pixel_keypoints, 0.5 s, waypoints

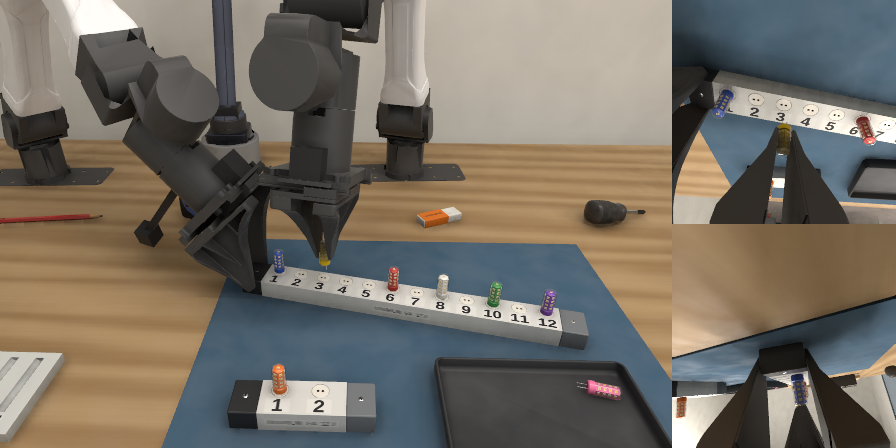R -96 56 577, 68 71 19, 26 -48 84, 35. L -11 25 539, -8 97 23, 96 13 -23, 11. Camera 1154, 0 -87 -50

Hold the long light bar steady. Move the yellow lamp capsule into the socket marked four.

R338460500408588507423555493 L517377495519548501496543499
